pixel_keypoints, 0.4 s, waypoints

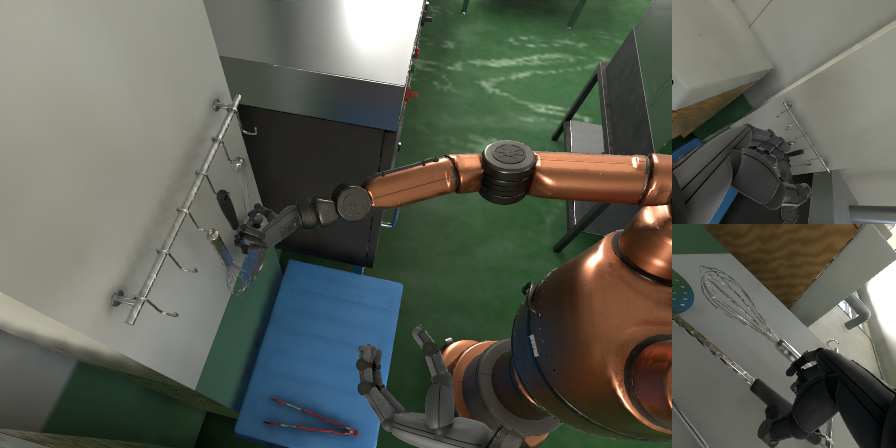R -183 1 813, -93 -24 28, -36 77 -52, 28, tips 13 12 91, 13 67 91, 6 37 62, -9 33 56. L 58 123 422, -27 -88 39, 83 -42 -37, 46, tips 12 -10 104, 18 -68 105, 3 -68 105, -11 -69 102. Camera 2175, 0 -49 -87

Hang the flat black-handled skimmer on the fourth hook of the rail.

R514537498461497500450530496t500500500i500501500m500500499r500500501 L599870500584666503530695498t500500500i500500499m500500500
